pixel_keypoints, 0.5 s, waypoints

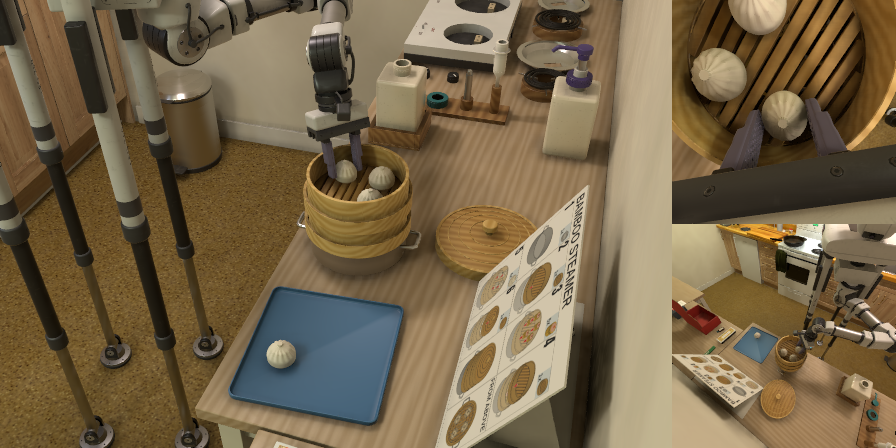R 18 -109 1405, 15 90 41, -90 30 -32, 44. Base. Camera 972, -3 -77 -64

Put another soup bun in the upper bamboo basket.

R499326500526406502489423498 B500500500
